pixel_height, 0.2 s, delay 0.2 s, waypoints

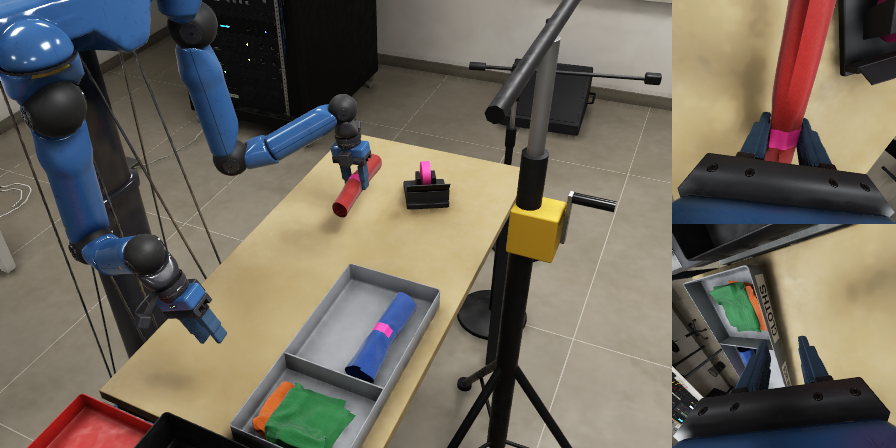R -311 1005 976, 43 90 -9, -80 42 43, 40. L -5 1054 1572, 12 99 -6, 90 -13 -42, 39. Base. Camera 1165, -4 60 80, 100 6 0

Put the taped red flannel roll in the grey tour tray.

R210334160500500501499 L348197112499496500490 B500499500
